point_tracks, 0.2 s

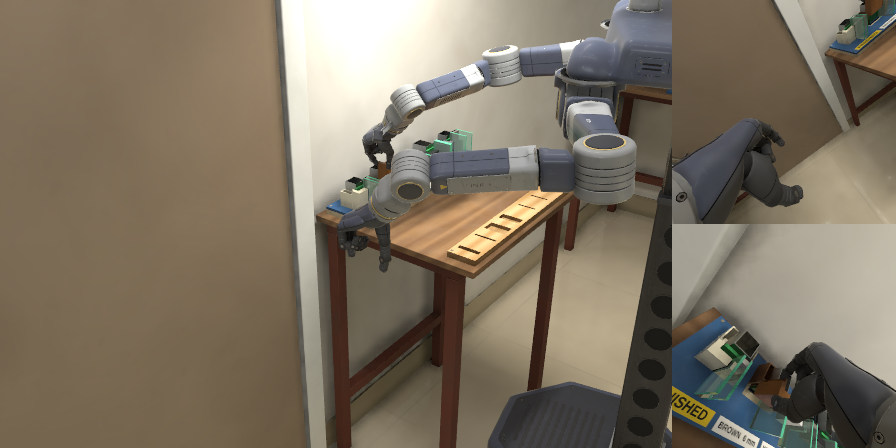R 123 -162 1942, 22 73 64, -77 -27 58, 14, tips 15 27 124, 15 67 125, 7 45 63, -10 42 56, -22 42 51. L 59 64 1379, 3 88 47, 72 30 -63, 43, tips 15 -7 125, 15 -86 125, 6 -43 74, -10 -40 66, -21 -39 59. Base. Camera 880, -3 -88 -46
0: (372.3, 125.4, 1.865)
1: (386.1, 163.7, 1.932)
2: (375.9, 160.9, 1.952)
3: (0.015, 0.027, 0.124)
4: (0.015, 0.067, 0.125)
5: (0.007, 0.045, 0.063)
6: (-0.010, 0.042, 0.056)
7: (-0.022, 0.042, 0.051)
10: (365.1, 199.7, 1.324)
11: (378.6, 262.3, 1.360)
12: (353.7, 251.2, 1.399)
13: (0.015, -0.007, 0.125)
14: (0.015, -0.086, 0.125)
15: (0.006, -0.043, 0.074)
16: (-0.010, -0.040, 0.066)
17: (-0.021, -0.039, 0.059)
base: (0.000, 0.000, 0.000)

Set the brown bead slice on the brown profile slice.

0: (372.3, 127.9, 1.869)
1: (383.9, 165.5, 1.940)
2: (377.8, 163.8, 1.951)
3: (0.016, 0.045, 0.119)
4: (0.017, 0.050, 0.120)
6: (-0.011, 0.042, 0.057)
7: (-0.021, 0.041, 0.051)
10: (364.7, 199.8, 1.324)
11: (378.2, 262.4, 1.360)
12: (353.3, 251.3, 1.400)
14: (0.015, -0.087, 0.126)
17: (-0.021, -0.040, 0.059)
